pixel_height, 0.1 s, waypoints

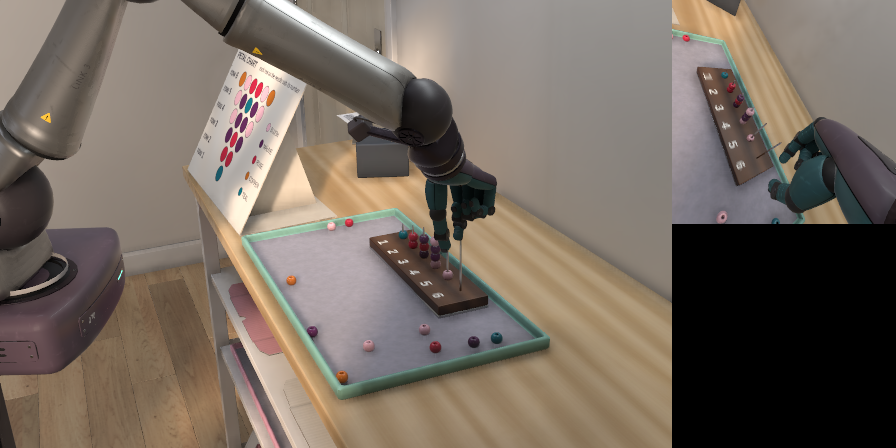R 133 465 1043, 0 100 1, 55 -1 83, 12, tips 15 28 124, 15 66 125, 6 43 73, -10 41 65, -22 39 59. Camera 598, -2 39 92, 100 5 0

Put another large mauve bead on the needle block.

R465278094499499501499t500500500i501499500m500500501r500499501l501500499
